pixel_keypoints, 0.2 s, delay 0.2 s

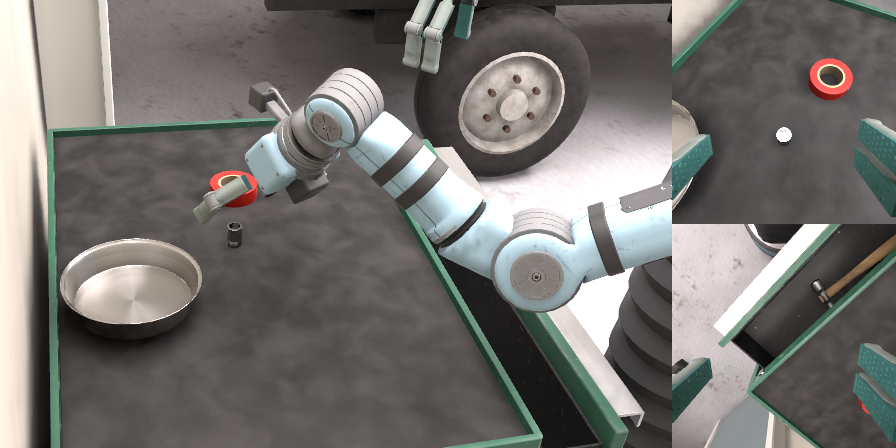R 139 -226 1195, -8 82 56, -50 45 -74, 120. L -106 -30 1067, -49 36 79, 72 -34 60, 120. Camera 1620, 8 -82 -56

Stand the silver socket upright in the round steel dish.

R618124500625219500581269500 L448440530434478516369519540
